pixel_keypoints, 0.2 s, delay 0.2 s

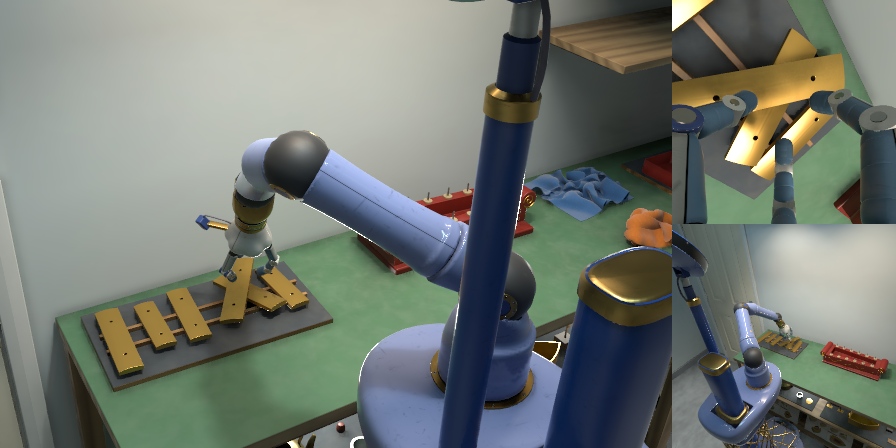R -184 84 1654, -16 59 79, 62 -56 55, 51, tips 0 -34 147, 29 16 147, -28 16 147. Base. Camera 1042, 4 -85 -52

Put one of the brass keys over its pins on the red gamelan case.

R389541489380605497415571490t500494500i506504500m494504500 B500500500
